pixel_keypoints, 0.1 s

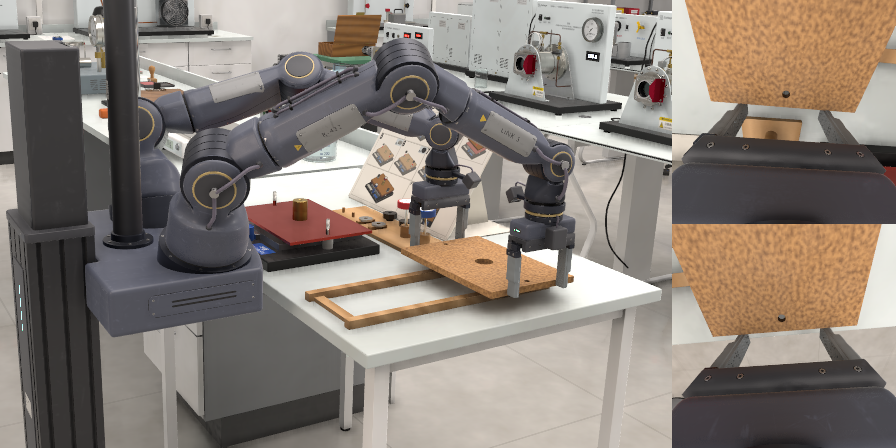R 353 107 1589, -2 96 27, 87 -12 48, 100. L 206 31 1839, -3 95 30, -87 12 -48, 101. Base. Camera 593, 2 -96 -28

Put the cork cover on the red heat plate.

R705452494672559495725545495 L605402491578494491625484490 B500500500
